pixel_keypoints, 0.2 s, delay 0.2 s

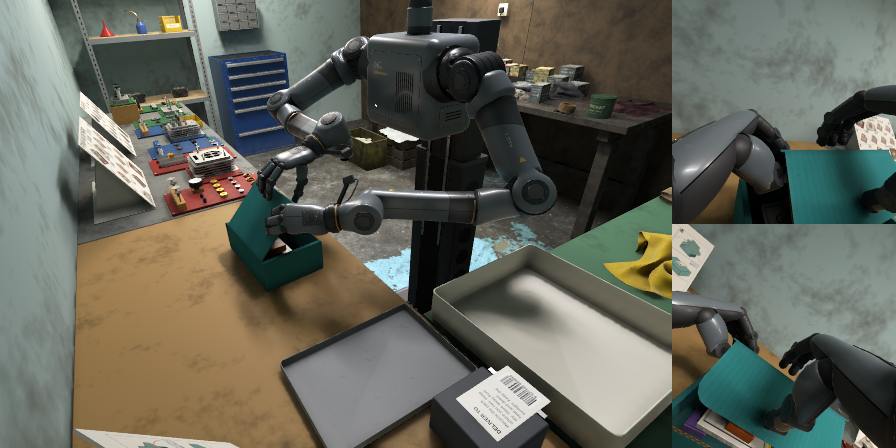R -138 -71 962, -31 91 26, -77 -9 -63, 64, tips 15 4 123, 27 84 124, 6 84 124, -16 84 121. L -138 -9 908, -62 16 77, 78 4 62, 4, tips 14 -33 123, 24 -51 122, 6 -57 124, -14 -63 121. Base. Camera 597, -5 -86 -50

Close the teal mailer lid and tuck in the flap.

R460404516456474509431466513t501505501i500499500m500500500r500500500 L474483515448497507441495512t508473489i500504498m500513493r500505499 B500500500
